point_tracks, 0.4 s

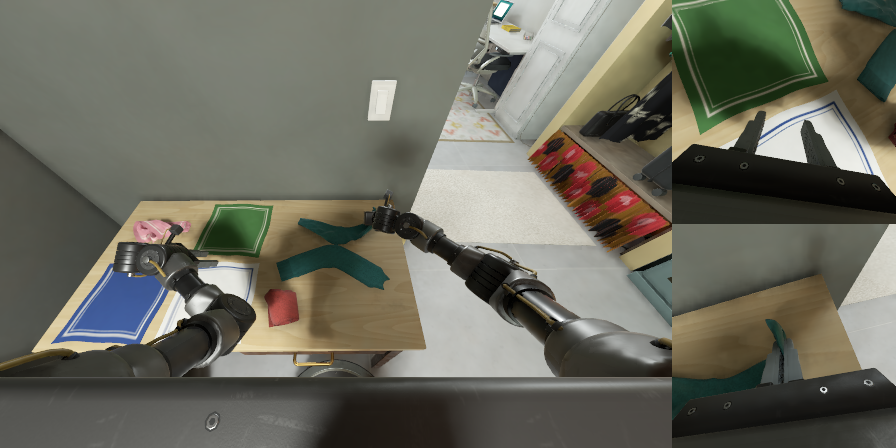R 157 -26 885, 2 -7 100, 100 3 -2, 3. L -428 117 754, 38 16 91, 79 45 -41, 50. Base. Head 0 52. Camera 1513, 0 -61 -79
0: (380.1, 217.8, 0.765)
1: (371.8, 216.4, 0.885)
2: (377.6, 216.6, 0.884)
10: (170.3, 256.9, 0.645)
11: (213.7, 263.1, 0.739)
12: (202.1, 252.4, 0.768)
base: (0.000, 0.000, 0.000)
head: (0.000, 0.909)

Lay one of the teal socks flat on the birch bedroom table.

0: (384.9, 217.8, 0.786)
1: (373.6, 219.7, 0.906)
2: (384.0, 220.0, 0.905)
10: (170.3, 257.0, 0.645)
11: (213.7, 263.1, 0.740)
12: (202.1, 252.4, 0.768)
